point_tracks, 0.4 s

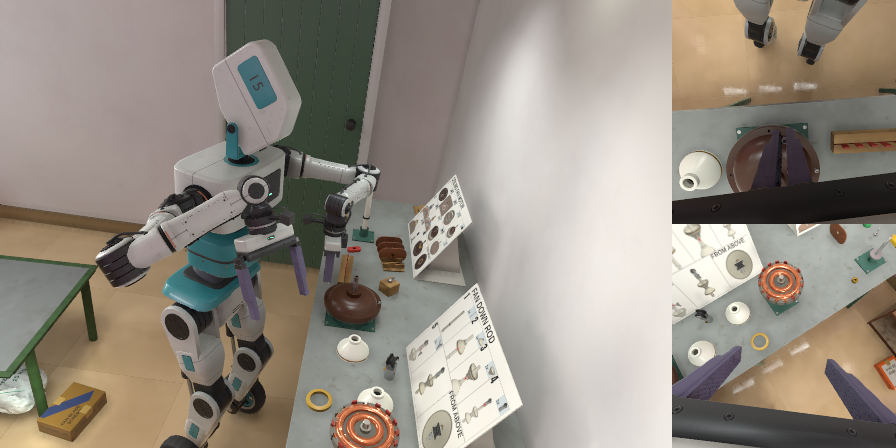R -125 174 1118, 20 96 21, -71 29 -64, 128. L -27 168 1587, -12 86 49, 1 -49 87, 8. Base. Camera 1024, 11 -87 -48
0: (267.0, 249.9, 1.092)
1: (303.9, 288.1, 1.165)
2: (252.1, 313.8, 1.071)
10: (330.9, 244.0, 1.528)
11: (326.7, 273.2, 1.599)
12: (326.5, 278.3, 1.575)
base: (0.000, 0.000, 0.000)

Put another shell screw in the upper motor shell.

0: (266.9, 249.9, 1.092)
1: (303.9, 288.1, 1.165)
2: (252.1, 313.8, 1.071)
10: (330.2, 250.1, 1.510)
11: (326.2, 280.4, 1.576)
12: (325.5, 284.1, 1.559)
